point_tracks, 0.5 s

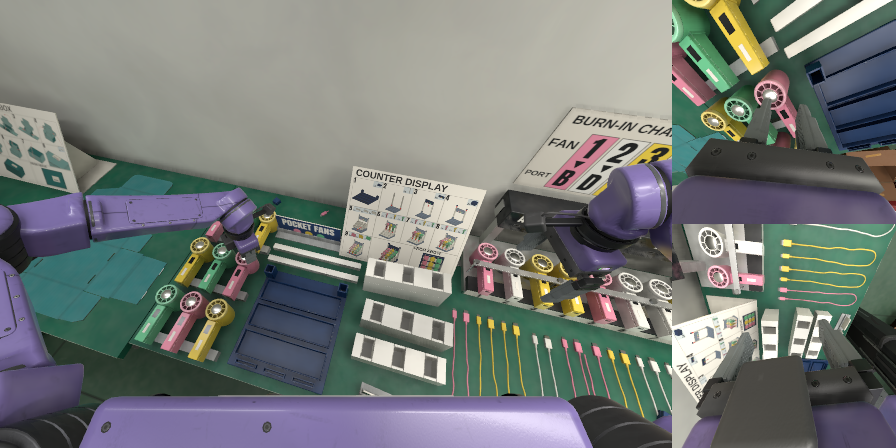R 379 86 476, 0 58 82, 1 82 -58, 94. L -251 81 721, -15 55 82, 58 73 -38, 36. Base. Head 0 54. Camera 760, 0 -58 -81
0: (591.0, 234.1, 0.378)
1: (524.9, 242.7, 0.509)
2: (553.6, 299.2, 0.443)
10: (239.4, 229.4, 0.623)
11: (250.7, 259.4, 0.711)
12: (241.8, 244.2, 0.732)
base: (0.000, 0.000, 0.000)
head: (0.000, 0.949)

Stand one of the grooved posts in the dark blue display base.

0: (591.1, 234.1, 0.378)
1: (524.9, 242.7, 0.509)
2: (553.6, 299.2, 0.443)
10: (305.0, 234.4, 0.643)
11: (292.6, 261.2, 0.726)
12: (295.8, 243.7, 0.755)
base: (0.000, 0.000, 0.001)
